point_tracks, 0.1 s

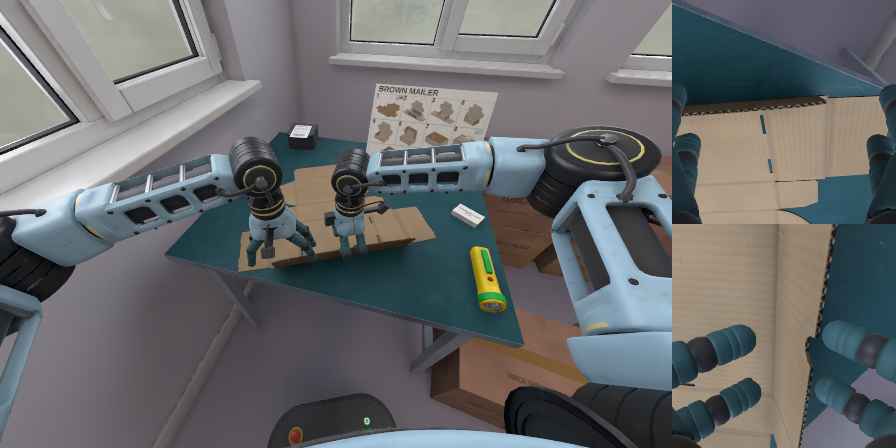R 25 48 574, -2 63 78, 26 76 -60, 33, tips 19 -22 108, 19 28 112, -19 27 111, -19 -22 109. L -118 62 496, 0 66 75, -99 8 -7, 112, tips 19 66 131, 19 -67 131, -19 -66 131, -19 66 131. Base. Head -9 47. Camera 532, 0 -68 -74
0: (347.8, 210.5, 0.480)
1: (341.7, 233.7, 0.590)
2: (347.7, 250.5, 0.558)
3: (0.019, -0.022, 0.108)
4: (0.019, 0.028, 0.112)
5: (-0.019, 0.027, 0.111)
6: (-0.019, -0.022, 0.109)
10: (269.8, 213.3, 0.406)
11: (251.5, 253.7, 0.491)
12: (311.6, 248.2, 0.500)
13: (0.019, 0.066, 0.131)
14: (0.019, -0.067, 0.131)
15: (-0.019, -0.066, 0.131)
16: (-0.019, 0.066, 0.131)
base: (0.000, 0.000, 0.000)
head: (-0.157, 0.825)

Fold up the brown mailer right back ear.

0: (348.3, 195.2, 0.445)
1: (342.0, 222.6, 0.555)
2: (348.7, 240.6, 0.521)
3: (0.019, -0.024, 0.109)
4: (0.019, 0.028, 0.111)
5: (-0.019, 0.025, 0.109)
6: (-0.019, -0.025, 0.109)
10: (254.8, 231.2, 0.369)
11: (236.6, 273.9, 0.450)
12: (302.3, 264.6, 0.466)
13: (0.019, 0.065, 0.131)
14: (0.019, -0.066, 0.131)
15: (-0.019, -0.065, 0.131)
